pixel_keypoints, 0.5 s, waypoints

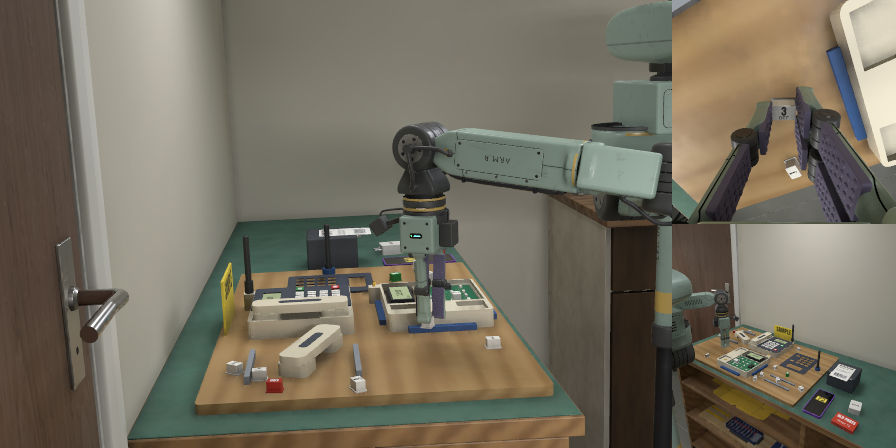R 138 128 1293, 5 98 18, 41 -19 89, 19. Base. Camera 436, -5 -98 -18

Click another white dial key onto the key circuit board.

R586461619589569619588562615 B500500500
